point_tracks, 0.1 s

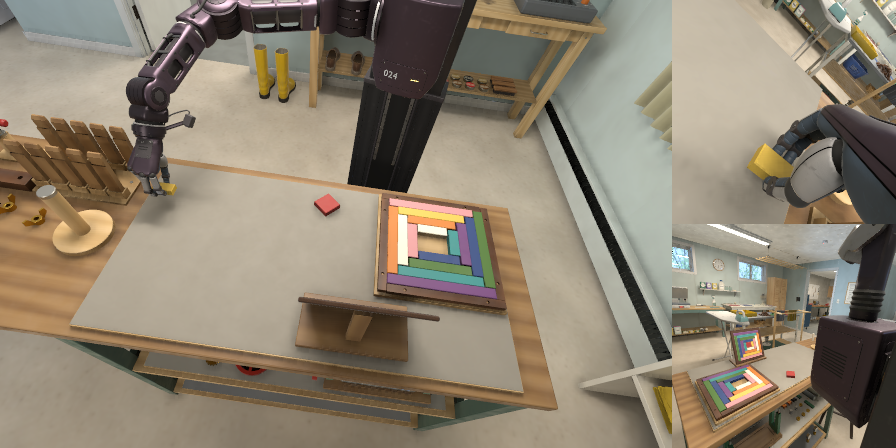R -407 -89 761, -9 58 81, -12 80 -59, 19, tips 13 24 104, 20 55 105, 5 55 105, -8 34 49, -18 33 44. Base. Camera 665, 9 -58 -81
0: (142.1, 145.8, 0.664)
1: (165.6, 179.4, 0.773)
2: (158.4, 191.4, 0.750)
3: (0.013, 0.024, 0.104)
4: (0.020, 0.055, 0.105)
5: (0.005, 0.055, 0.105)
6: (-0.008, 0.034, 0.049)
7: (-0.018, 0.033, 0.044)
base: (0.000, 0.000, 0.000)

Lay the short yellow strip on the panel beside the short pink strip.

0: (148.3, 145.8, 0.662)
1: (169.9, 181.9, 0.765)
2: (166.0, 189.5, 0.751)
3: (0.015, 0.041, 0.099)
4: (0.019, 0.046, 0.103)
5: (0.004, 0.047, 0.101)
6: (-0.008, 0.034, 0.048)
7: (-0.018, 0.034, 0.044)
